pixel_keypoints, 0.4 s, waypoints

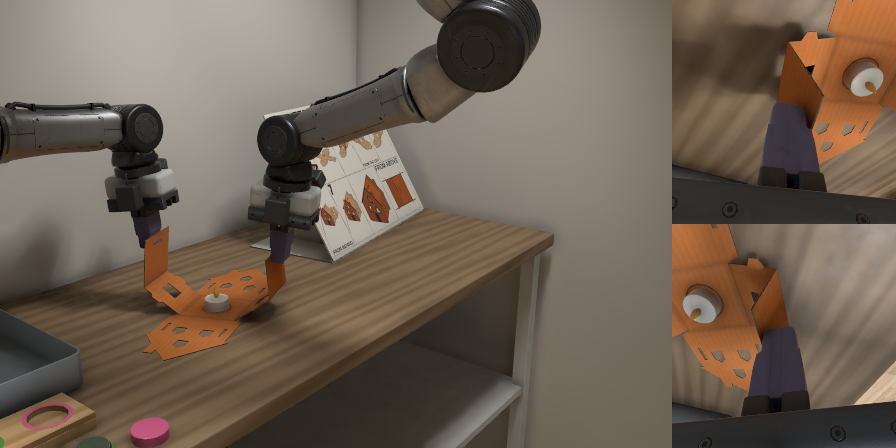R -83 42 1078, -11 94 32, 96 18 -19, 0. L -292 22 1127, 11 96 26, 96 -3 -27, 0. Base. Camera 455, 0 -96 -29

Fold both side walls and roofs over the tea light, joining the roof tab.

R442417501417524504432532504 L310402494340511489327515491 B500500500
